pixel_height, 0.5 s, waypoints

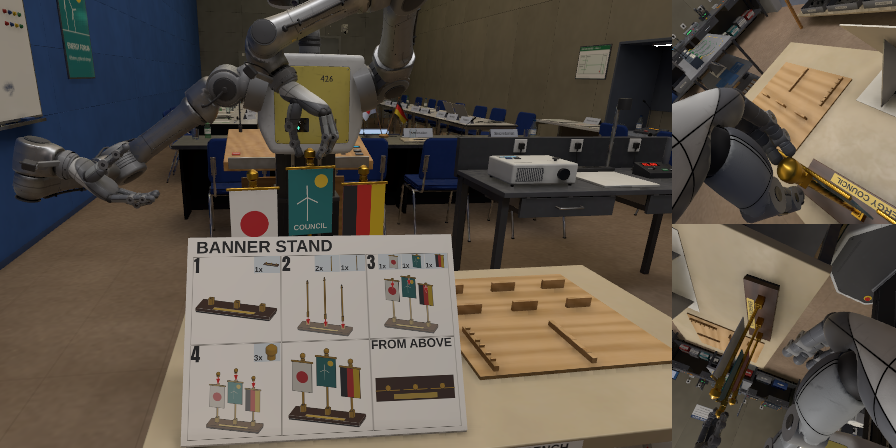R -439 216 1012, 94 -33 -8, 34 93 16, 104, tips 9 -10 133, 25 112 135, 7 113 135, -11 113 131. L -55 157 1001, -1 100 0, -97 -1 24, 32, tips 15 -27 134, 25 -75 135, 7 -75 135, -11 -75 132. Base. Camera 509, 1 31 95, 100 -2 0

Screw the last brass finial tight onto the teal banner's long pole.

R136173293500500500500 L309151351501373500501t500500500i500500500m500499500r500500500 B500499500
